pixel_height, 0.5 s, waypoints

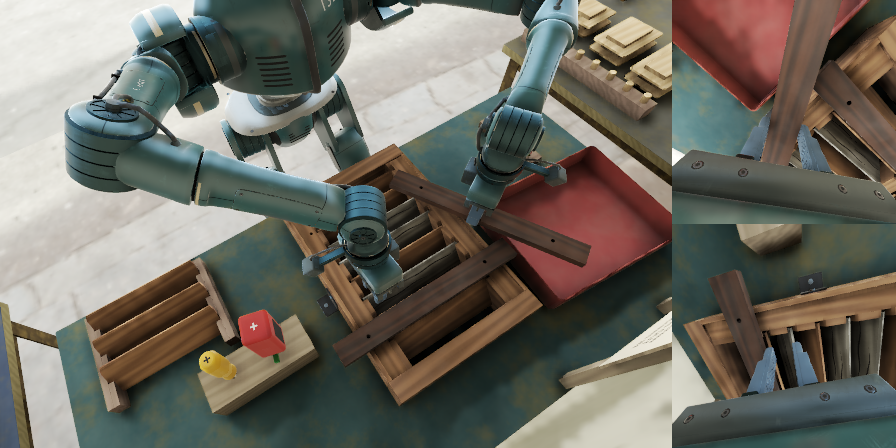R 13 637 230, 7 99 -12, -51 14 85, 24. L 213 635 378, 0 100 1, -51 1 -86, 39. Base. Camera 743, -7 87 49, 100 8 0

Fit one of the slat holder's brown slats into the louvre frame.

R279290099480499488500 L454251110500430500490 B500500500
